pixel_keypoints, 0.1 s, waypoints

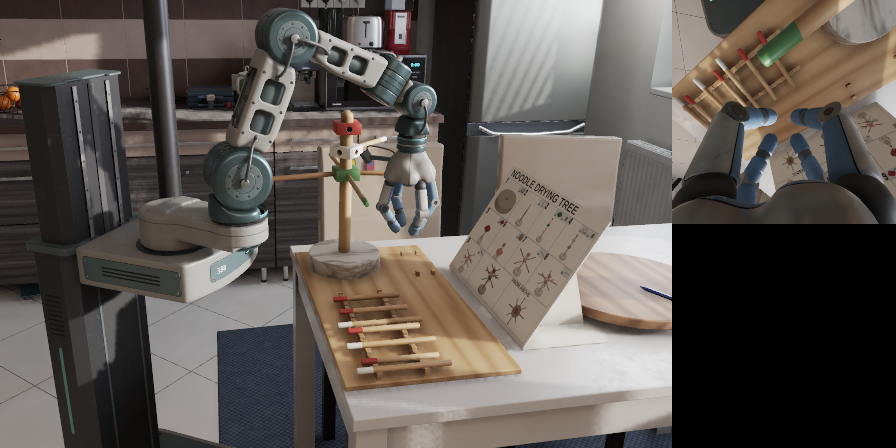R 150 -1 1423, -1 94 35, 93 -12 35, 33, tips 0 -26 157, 25 0 157, 0 26 157, -26 0 157. Base. Camera 1439, 1 -94 -34

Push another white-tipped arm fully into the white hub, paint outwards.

R564452478553539475570531481i499500499m500500500r501500500 B500500500
